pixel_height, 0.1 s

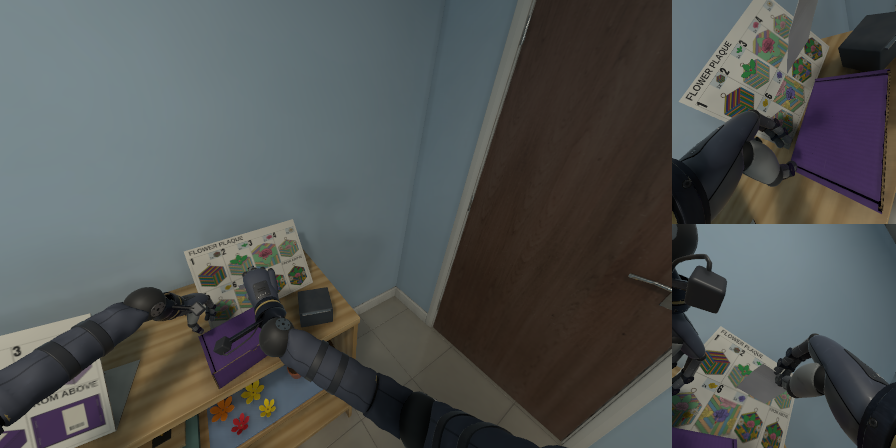R -238 448 478, -39 57 72, -28 -82 50, 0, tips 15 43 124, 24 53 125, 7 53 125, -10 43 55, -22 42 51. L -392 583 446, 0 100 0, -8 0 -100, 28, tips 15 -25 124, 23 -68 126, 7 -69 125, -10 -40 66, -21 -39 59. Base. Camera 725, 0 48 88, 100 0 0

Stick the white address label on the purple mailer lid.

R239283273500491501500t502519492i498491496m499489494r500500500l500500500 L204322143500500500501t500500501i500500500m500500500r500500500l500500500 B500500500
